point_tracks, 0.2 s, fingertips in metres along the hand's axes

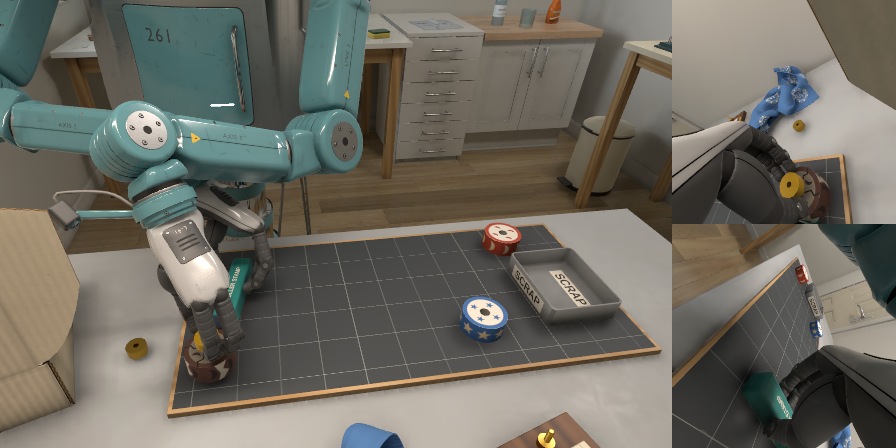R -139 80 614, -3 99 16, 100 4 -5, 21, tips 14 28 124, 21 64 125, 3 64 124. L -146 125 494, 0 82 57, -71 -40 58, 30, tips 16 -24 124, 24 -69 125, 6 -69 125. Base. Camera 451, 1 -82 -58
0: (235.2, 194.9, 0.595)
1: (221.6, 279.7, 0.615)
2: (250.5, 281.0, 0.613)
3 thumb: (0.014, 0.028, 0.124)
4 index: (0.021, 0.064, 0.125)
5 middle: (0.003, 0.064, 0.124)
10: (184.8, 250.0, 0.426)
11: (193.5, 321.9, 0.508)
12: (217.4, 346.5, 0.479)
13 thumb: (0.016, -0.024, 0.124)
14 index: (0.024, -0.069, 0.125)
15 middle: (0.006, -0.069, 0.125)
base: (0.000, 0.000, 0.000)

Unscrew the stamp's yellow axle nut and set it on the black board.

0: (235.0, 204.2, 0.602)
1: (225.9, 287.5, 0.623)
2: (244.3, 288.5, 0.622)
3 thumb: (0.021, 0.071, 0.101)
4 index: (0.020, 0.035, 0.111)
5 middle: (0.004, 0.051, 0.118)
10: (185.1, 252.6, 0.424)
11: (196.2, 321.8, 0.510)
12: (215.0, 350.6, 0.476)
13 thumb: (0.016, -0.023, 0.124)
14 index: (0.024, -0.070, 0.125)
15 middle: (0.006, -0.070, 0.125)
